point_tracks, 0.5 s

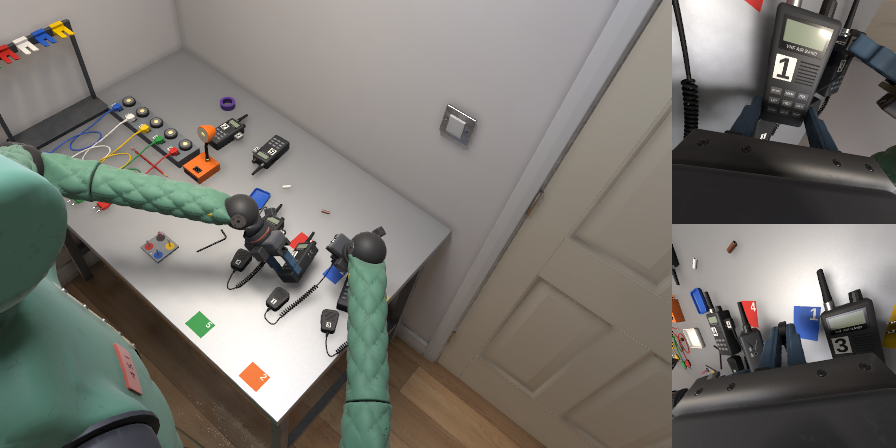R 4 89 1408, -33 13 94, 75 63 17, 9. L -127 120 1387, 50 71 48, 74 -7 -67, 58. Base. Camera 1256, 9 -59 -80
0: (352.5, 252.8, 1.296)
1: (332.4, 253.0, 1.406)
2: (340.5, 259.7, 1.411)
10: (260.6, 236.5, 1.329)
11: (296.9, 268.4, 1.361)
12: (276.9, 268.7, 1.413)
base: (0.000, 0.000, 0.000)

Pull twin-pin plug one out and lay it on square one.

0: (348.1, 253.2, 1.324)
1: (336.1, 260.8, 1.437)
2: (342.3, 264.8, 1.437)
10: (260.4, 236.4, 1.329)
11: (295.4, 268.2, 1.365)
12: (278.2, 268.5, 1.409)
